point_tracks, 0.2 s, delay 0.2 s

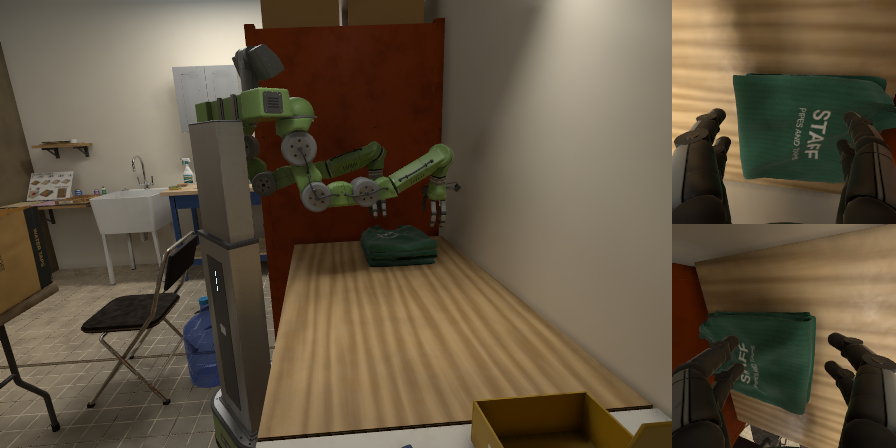R 384 -33 1388, 3 83 55, 5 55 -83, 99, tips 18 -58 147, 18 58 147, -18 57 147, -18 -58 147. L 176 -48 1490, 5 99 13, -4 -13 99, 126, tips 18 74 146, 18 -74 147, -18 -73 147, -18 74 147. Base. Camera 533, -5 -97 -25
0: (435.4, 188.0, 1.321)
1: (427.4, 207.1, 1.438)
2: (435.9, 223.1, 1.338)
3: (0.018, -0.058, 0.147)
4: (0.018, 0.058, 0.147)
5: (-0.018, 0.057, 0.147)
6: (-0.018, -0.058, 0.147)
10: (375.1, 183.6, 1.474)
11: (373.7, 210.2, 1.562)
12: (378.9, 213.6, 1.418)
13: (0.018, 0.074, 0.146)
14: (0.018, -0.074, 0.147)
15: (-0.018, -0.073, 0.147)
16: (-0.018, 0.074, 0.147)
base: (0.000, 0.000, 0.000)

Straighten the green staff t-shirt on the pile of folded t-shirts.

0: (430.5, 188.0, 1.325)
1: (422.7, 206.6, 1.444)
2: (431.3, 223.4, 1.339)
3: (0.018, -0.063, 0.147)
4: (0.018, 0.062, 0.147)
5: (-0.018, 0.063, 0.147)
6: (-0.018, -0.062, 0.147)
10: (375.1, 183.6, 1.474)
11: (373.7, 210.2, 1.562)
12: (379.0, 213.6, 1.418)
13: (0.019, 0.073, 0.146)
14: (0.018, -0.074, 0.146)
